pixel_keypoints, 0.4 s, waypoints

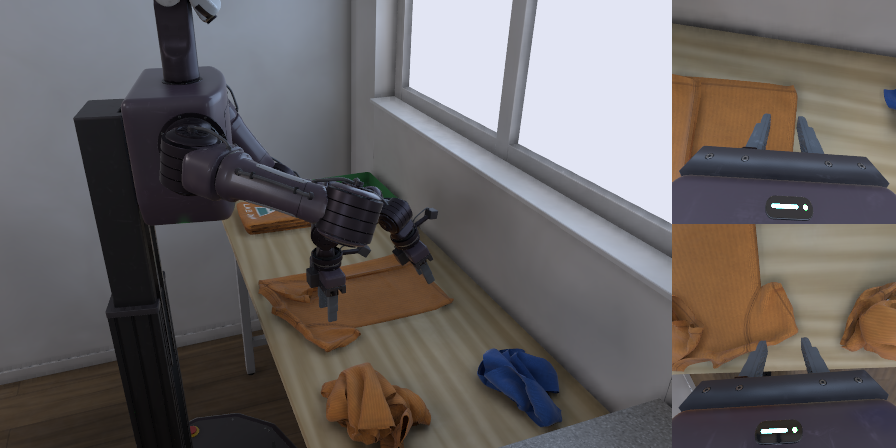R -19 198 1346, 1 89 45, 37 42 -83, 48. L 228 128 1489, 43 71 55, 37 42 -83, 38. Base. Camera 892, -1 -89 -45

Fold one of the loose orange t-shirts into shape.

R494593514 L588551516610607515599591515 B500500500
